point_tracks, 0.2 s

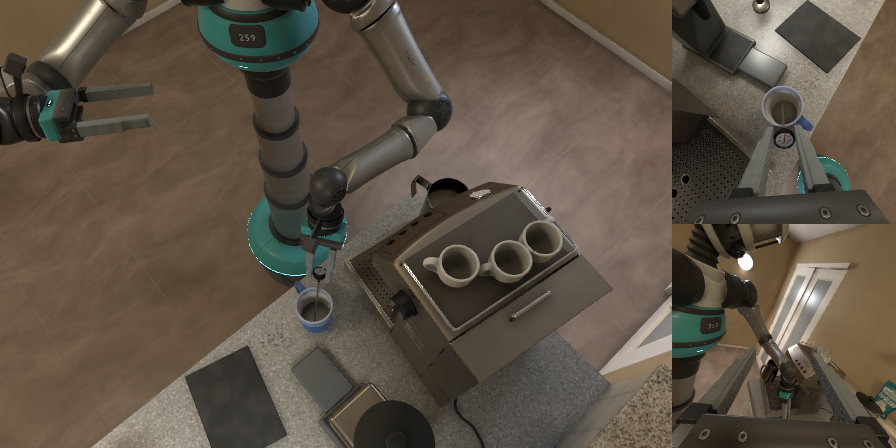R -292 -181 790, 98 -15 13, 20 69 -70, 80. L -35 105 1080, -9 76 65, -97 -22 12, 29. Camera 1165, -1 -43 -90
0: (59.5, 113.4, 0.774)
1: (144.3, 87.1, 0.825)
2: (140.5, 122.0, 0.755)
10: (322.7, 230.2, 1.002)
11: (306.9, 270.7, 1.083)
12: (329.6, 276.1, 1.077)

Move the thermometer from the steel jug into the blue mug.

0: (59.5, 113.5, 0.774)
1: (144.2, 87.2, 0.825)
2: (140.4, 122.1, 0.755)
10: (322.3, 233.6, 1.010)
11: (313.3, 275.2, 1.089)
12: (322.5, 277.4, 1.086)
